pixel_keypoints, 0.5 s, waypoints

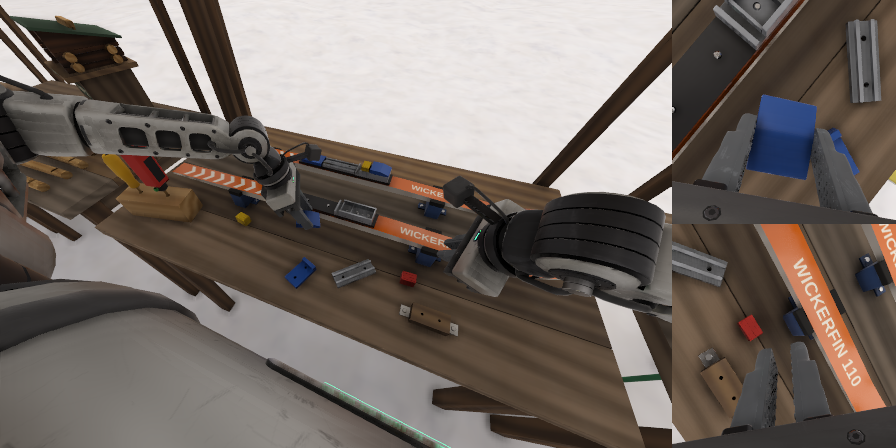R 192 44 380, -3 15 99, 58 -81 14, 13. L -68 -19 523, 36 58 73, 10 76 -65, 43. Base. Head 23 52. Camera 517, 0 -62 -78

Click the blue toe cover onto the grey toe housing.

R665532500 L495415487517493461524469441 B500500500
